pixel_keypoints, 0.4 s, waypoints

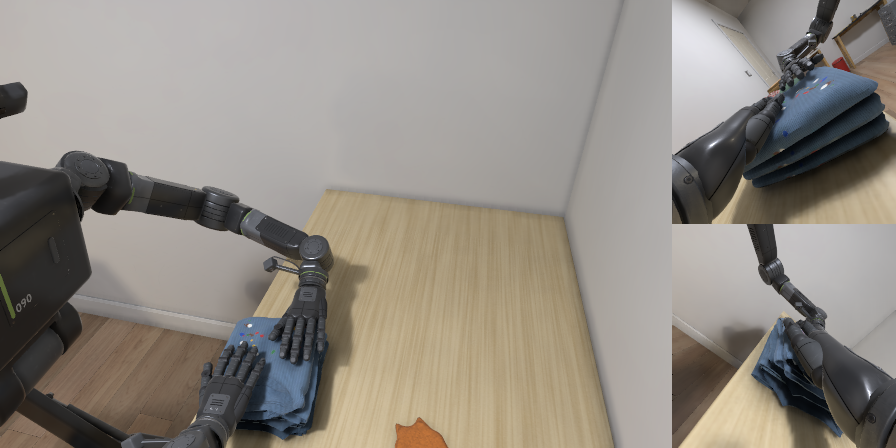R -194 331 930, 7 45 89, 11 -89 44, 30, tips 56 104 74, 27 143 96, 4 153 102, -18 145 98, -40 123 85. L -78 265 1036, -5 100 2, 10 -1 99, 30, tips 56 -104 74, 27 -144 97, 4 -154 102, -18 -145 97, -40 -122 85. Base. Camera 791, -1 -84 -54

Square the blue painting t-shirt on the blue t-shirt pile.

R376761509391798506398752509t501500500i500500500m500500500r500500500l500500500 L464609506463692502459700508t500500500i500501500m500500500r500500500l500500500 B500500500
